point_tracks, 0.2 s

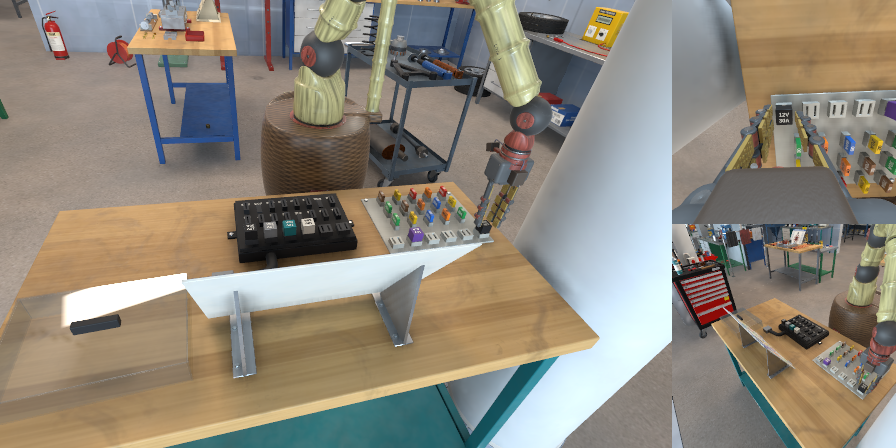R 398 -16 972, -9 79 61, -96 10 -26, 36. Camera 606, 9 -78 -61
0: (503.1, 177.6, 0.898)
1: (495.5, 216.0, 0.979)
2: (477.3, 218.0, 0.965)

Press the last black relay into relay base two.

0: (501.6, 181.5, 0.905)
1: (494.3, 219.4, 0.986)
2: (476.2, 221.4, 0.971)
